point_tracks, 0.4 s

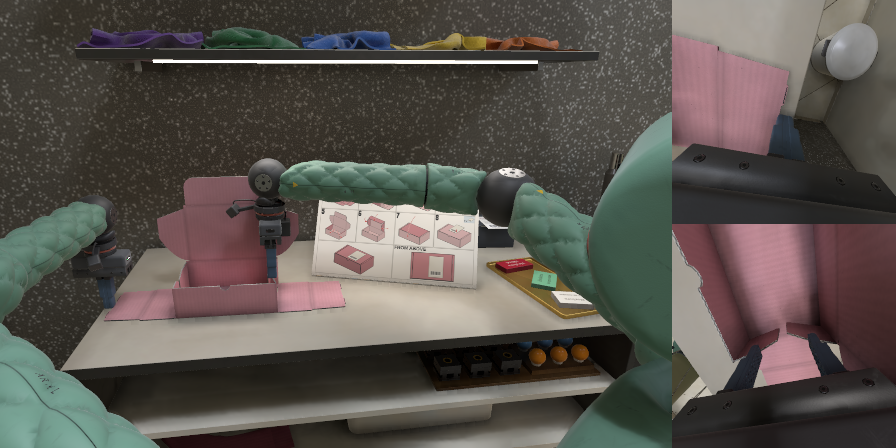R -150 98 1036, -1 95 31, -14 -31 94, 65. L -519 179 1014, -1 95 32, -99 3 -11, 0. Base. Camera 505, 0 -95 -32
0: (269.0, 216.1, 0.998)
1: (271.1, 272.6, 0.996)
2: (271.0, 258.1, 1.076)
10: (99.9, 252.5, 0.976)
11: (103.8, 301.3, 1.013)
12: (113.0, 300.8, 1.015)
base: (0.000, 0.000, 0.000)

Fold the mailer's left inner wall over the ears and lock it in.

0: (269.2, 222.5, 1.004)
1: (271.5, 278.9, 1.000)
2: (271.3, 263.8, 1.082)
10: (99.0, 253.9, 0.978)
11: (102.2, 302.6, 1.014)
12: (113.6, 302.0, 1.017)
base: (0.000, 0.000, -0.001)
